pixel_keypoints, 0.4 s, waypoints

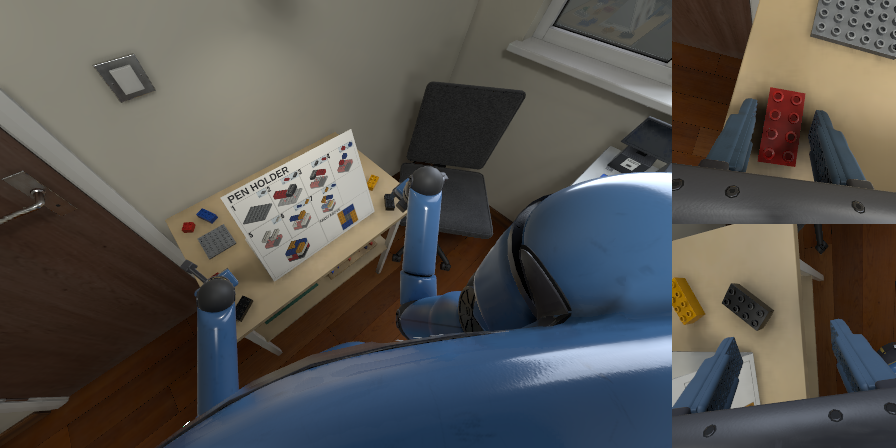R 219 -58 816, 3 18 98, 67 73 -15, 80. L -350 172 750, -41 7 91, 73 -57 37, 48. Base. Camera 748, 0 -54 -84

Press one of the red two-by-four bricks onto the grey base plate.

R577456500 L381595501385582489378588513
